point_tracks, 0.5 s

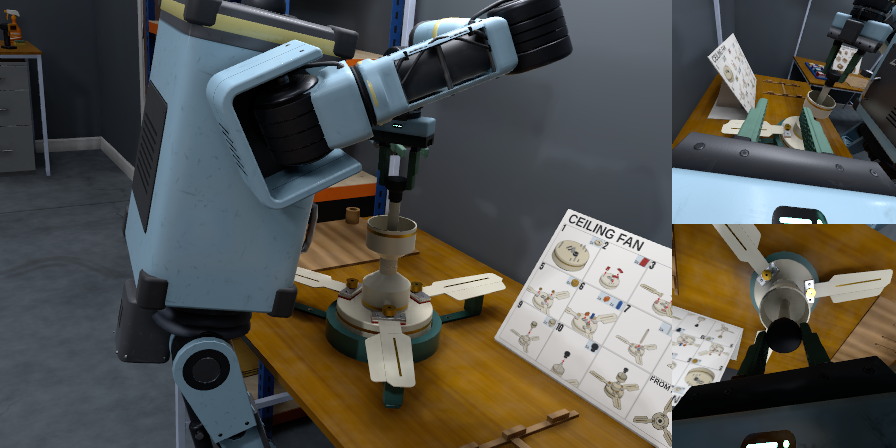R 113 -80 1272, -6 94 33, -90 -19 39, 43. L 169 -159 1505, 32 49 -81, -94 4 -34, 44. Base. Camera 668, 6 -94 -34
0: (401.9, 115.4, 1.232)
1: (411.9, 182.6, 1.259)
2: (380.4, 176.9, 1.284)
10: (391.0, 129.7, 1.603)
11: (398.7, 150.6, 1.494)
12: (425.1, 150.3, 1.516)
base: (0.000, 0.000, 0.000)

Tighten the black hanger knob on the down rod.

0: (401.3, 115.4, 1.233)
1: (396.3, 184.1, 1.243)
2: (395.6, 175.8, 1.300)
10: (391.0, 130.0, 1.603)
11: (398.7, 150.8, 1.494)
12: (425.1, 150.6, 1.516)
